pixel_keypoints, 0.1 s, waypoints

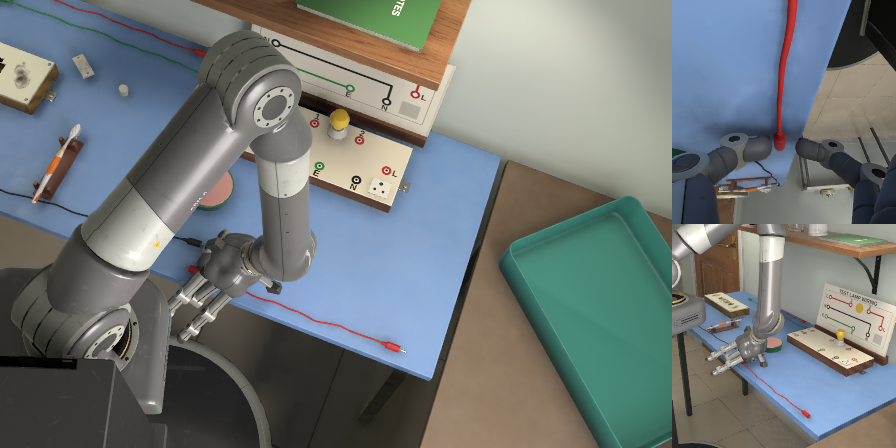R -266 92 1473, -67 18 72, -34 79 -51, 24, tips 0 -25 158, 30 125 157, 0 22 160, -30 125 157. Base. Camera 1410, 11 -41 -90

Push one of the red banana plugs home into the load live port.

R397556502366554503356586501t500500501i500500501m500500500r500500501 B501500500
